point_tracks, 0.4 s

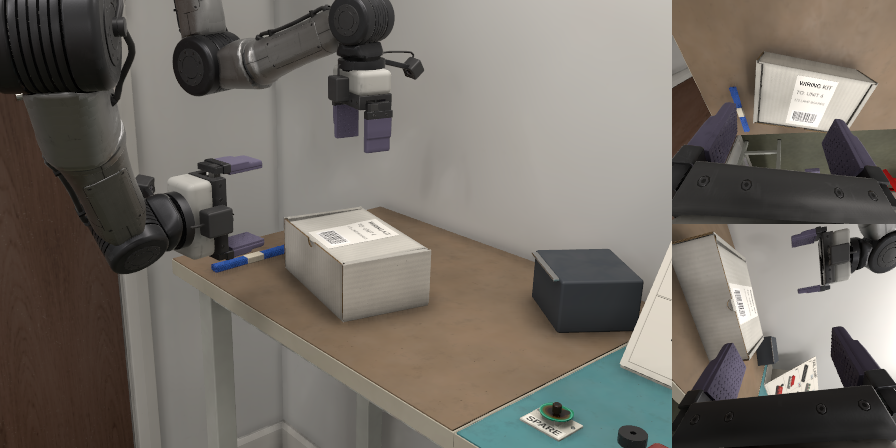R -115 -28 1028, 72 -22 66, 1 -95 -32, 94. L 38 -133 1201, 1 94 33, 41 30 -86, 94. Base. Camera 480, 0 -95 -32
0: (166.3, 221.5, 0.949)
1: (247.6, 242.8, 1.046)
2: (244.9, 158.7, 1.010)
10: (360.5, 54.9, 1.161)
11: (377.3, 143.4, 1.153)
12: (344.3, 127.8, 1.250)
base: (0.000, 0.000, 0.000)

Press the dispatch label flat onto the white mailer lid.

0: (166.4, 221.7, 0.950)
1: (247.6, 242.9, 1.047)
2: (244.9, 158.8, 1.010)
10: (366.3, 76.7, 1.153)
11: (376.9, 162.8, 1.160)
12: (355.0, 151.7, 1.224)
